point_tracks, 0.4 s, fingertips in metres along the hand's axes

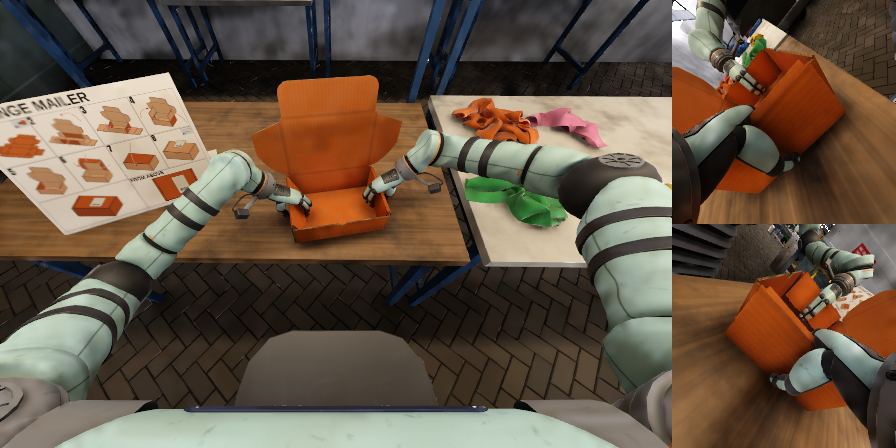R 113 -61 645, -11 53 84, -98 10 -20, 6, tips 13 30 104, 18 48 105, 4 50 105. L -111 -26 616, 3 52 85, -98 17 -6, 27, tips 14 -25 103, 17 -65 105, 3 -63 105. Base. Head 0 50. Camera 1336, 0 -52 -86
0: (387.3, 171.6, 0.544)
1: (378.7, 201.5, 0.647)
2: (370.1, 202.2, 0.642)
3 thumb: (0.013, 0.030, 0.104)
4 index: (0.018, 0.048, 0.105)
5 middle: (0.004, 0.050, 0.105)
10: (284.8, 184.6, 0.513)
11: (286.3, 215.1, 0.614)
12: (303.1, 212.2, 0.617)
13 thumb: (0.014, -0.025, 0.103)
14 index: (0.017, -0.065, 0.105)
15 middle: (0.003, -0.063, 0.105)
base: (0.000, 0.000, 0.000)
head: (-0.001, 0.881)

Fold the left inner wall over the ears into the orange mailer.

0: (389.6, 173.4, 0.551)
1: (378.7, 202.9, 0.653)
2: (372.2, 203.4, 0.648)
3 thumb: (0.014, 0.037, 0.102)
4 index: (0.018, 0.046, 0.104)
5 middle: (0.004, 0.048, 0.104)
10: (271.6, 185.8, 0.509)
11: (288.9, 213.7, 0.613)
12: (295.8, 211.6, 0.611)
13 thumb: (0.015, -0.048, 0.094)
14 index: (0.017, -0.045, 0.100)
15 middle: (0.003, -0.055, 0.102)
